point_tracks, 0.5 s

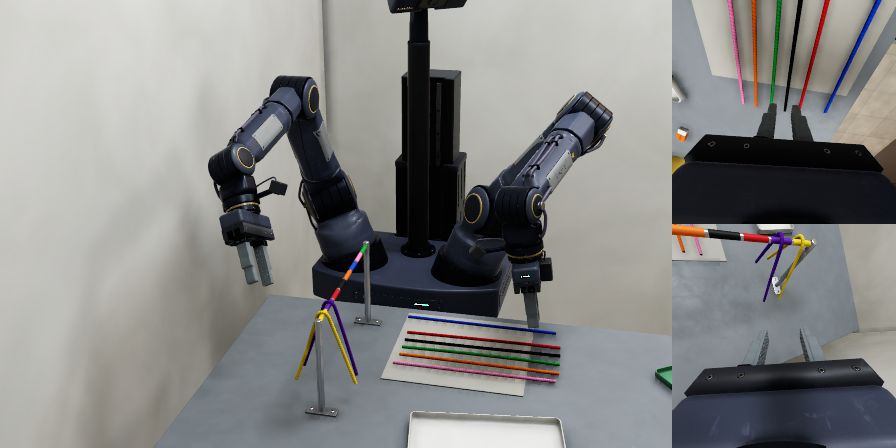R -139 98 1611, 26 93 -25, -42 -13 -90, 45. L 371 177 1665, 18 94 28, 24 -31 92, 21. Camera 896, -3 -92 -38
0: (243.3, 215.4, 1.641)
1: (267.2, 278.1, 1.640)
2: (249.3, 275.5, 1.582)
10: (524.6, 257.4, 1.632)
11: (532.7, 312.5, 1.684)
12: (532.0, 321.4, 1.647)

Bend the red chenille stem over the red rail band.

0: (228.0, 192.3, 1.617)
1: (252.1, 254.7, 1.640)
2: (236.4, 257.0, 1.579)
10: (536.7, 269.6, 1.665)
11: (555.1, 320.8, 1.714)
12: (553.8, 330.5, 1.677)
